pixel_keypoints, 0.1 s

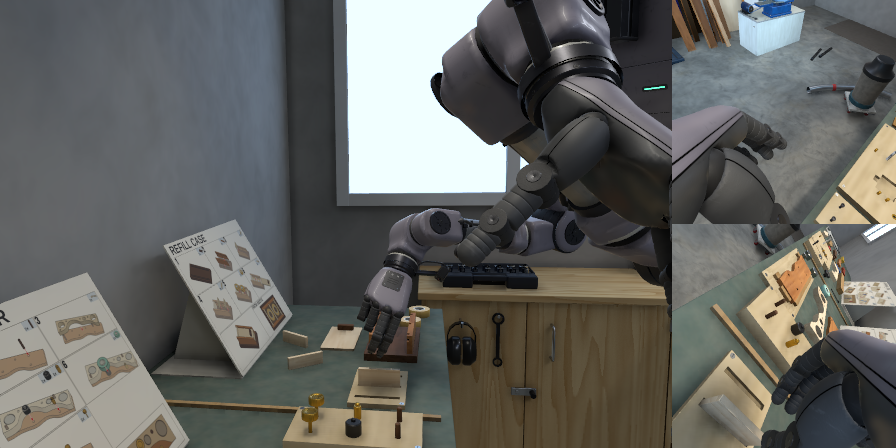R 79 222 1016, -34 92 19, -18 13 -98, 24, tips 15 27 125, 22 66 125, 5 66 125, -11 40 66, -27 38 59. L 127 33 298, -52 82 -24, -76 -31 57, 96, tips 15 12 123, 26 -105 124, 5 -106 125, -16 -106 122, -40 -102 103. Base. Camera 439, -2 -99 -13

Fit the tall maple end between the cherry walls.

R565593500543675500540687500t500500500i500500500m500500500r500500500l500500499 L820333500 B500500500
